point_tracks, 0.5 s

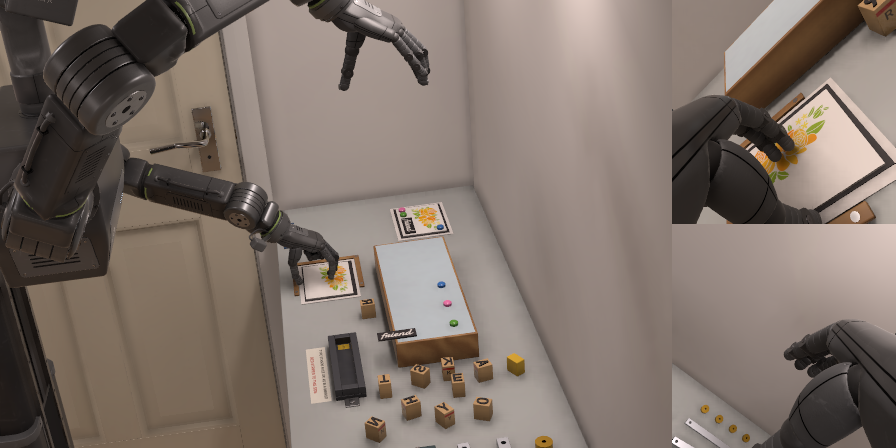R 60 -188 1449, 11 88 46, 99 -13 2, 81, tips 13 -10 103, 18 89 104, 3 90 105, -11 90 102, -24 88 86. L -40 101 2177, 19 86 47, -97 23 -3, 49, tips 13 -8 104, 20 -69 105, 5 -69 105, -9 -34 55, -18 -32 50. Base. Camera 1114, -11 -88 -46
0: (373.0, -13.3, 1.393)
1: (342.8, 82.3, 1.448)
2: (419.9, 72.5, 1.449)
3: (0.013, -0.010, 0.103)
4: (0.018, 0.089, 0.104)
5: (0.003, 0.090, 0.105)
6: (-0.011, 0.090, 0.102)
7: (-0.024, 0.088, 0.086)
10: (301.9, 221.6, 2.121)
11: (297.1, 278.9, 2.176)
12: (331.5, 270.9, 2.178)
13: (0.013, -0.008, 0.104)
14: (0.020, -0.069, 0.105)
15: (0.005, -0.069, 0.105)
16: (-0.009, -0.034, 0.055)
17: (-0.018, -0.032, 0.050)
base: (0.000, 0.000, 0.000)

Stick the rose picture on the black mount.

0: (372.9, -13.1, 1.393)
1: (342.9, 82.5, 1.448)
2: (420.0, 72.6, 1.449)
10: (303.6, 221.2, 2.121)
11: (295.9, 278.5, 2.176)
12: (330.3, 271.8, 2.179)
13: (0.013, -0.009, 0.105)
14: (0.020, -0.070, 0.105)
15: (0.005, -0.070, 0.105)
